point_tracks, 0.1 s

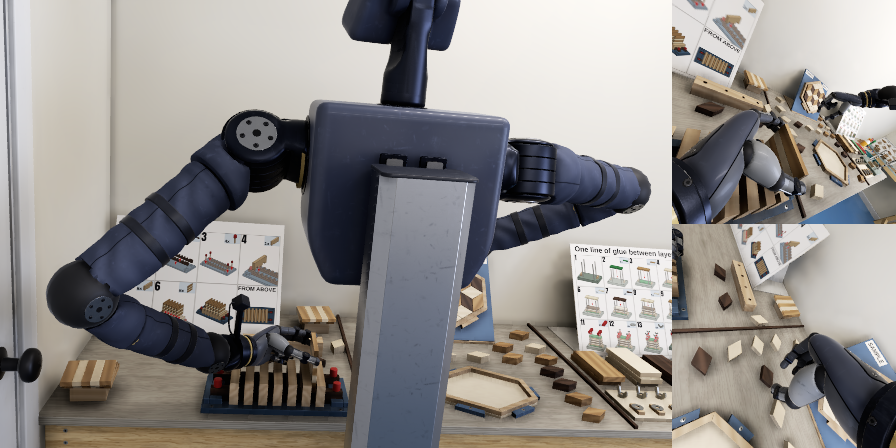R 202 209 1423, -9 97 22, -77 -21 61, 15, tips 15 26 124, 15 68 126, 6 43 74, -10 40 66, -21 39 59. L -49 253 1229, 94 30 16, 10 22 -97, 90, tips 15 5 124, 24 -99 125, 7 -100 125, -10 -43 56, -22 -42 51. Base. Camera 1491, 9 -97 -22
0: (427.6, 263.3, 1.396)
1: (427.8, 314.7, 1.412)
2: (415.0, 310.3, 1.433)
3: (0.015, 0.026, 0.124)
4: (0.015, 0.068, 0.126)
5: (0.006, 0.043, 0.074)
6: (-0.010, 0.040, 0.066)
7: (-0.021, 0.039, 0.059)
10: (253.2, 332.6, 1.209)
11: (312.2, 360.5, 1.175)
12: (309.0, 337.6, 1.282)
13: (0.015, 0.005, 0.124)
14: (0.024, -0.099, 0.125)
15: (0.007, -0.100, 0.125)
16: (-0.010, -0.043, 0.056)
17: (-0.022, -0.042, 0.051)
base: (0.000, 0.000, 0.000)

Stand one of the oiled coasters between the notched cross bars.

0: (427.7, 263.2, 1.396)
1: (427.8, 314.7, 1.412)
2: (415.1, 310.3, 1.433)
4: (0.015, 0.068, 0.125)
10: (253.1, 332.7, 1.211)
11: (312.1, 360.9, 1.172)
12: (309.2, 336.9, 1.285)
13: (0.016, 0.012, 0.123)
14: (0.024, -0.106, 0.124)
15: (0.007, -0.106, 0.125)
16: (-0.010, -0.041, 0.059)
17: (-0.022, -0.041, 0.053)
